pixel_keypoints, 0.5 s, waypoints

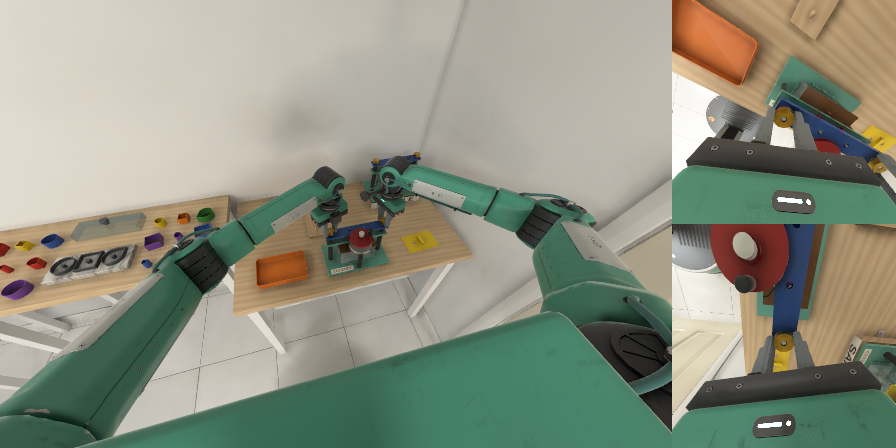R 173 -15 807, 1 66 75, -51 -64 57, 27. L -21 23 773, -1 66 75, 82 -43 38, 27. Base. Camera 1586, 0 -66 -75

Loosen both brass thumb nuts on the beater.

R552455500550493517544493483 L492471498493505496493512502 B500500500
